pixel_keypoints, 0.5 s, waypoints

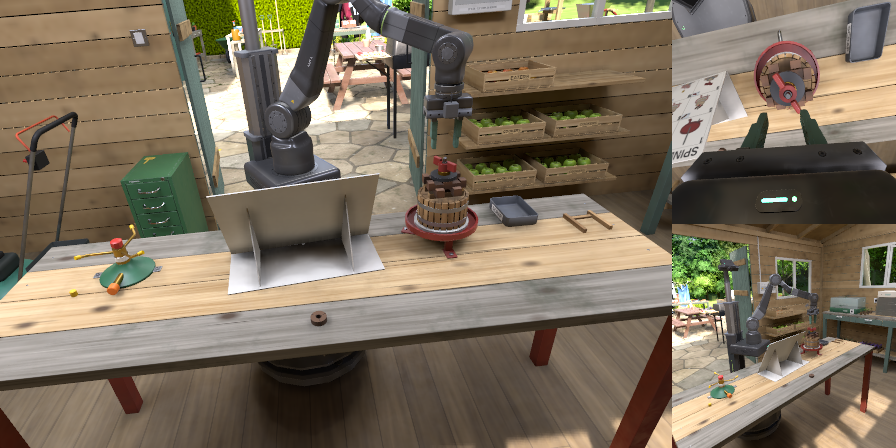R 284 -211 1060, 6 86 51, 100 -5 -3, 46. Base. Camera 663, -7 -87 -50

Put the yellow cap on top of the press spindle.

R578284396561362406587359414 B500500500
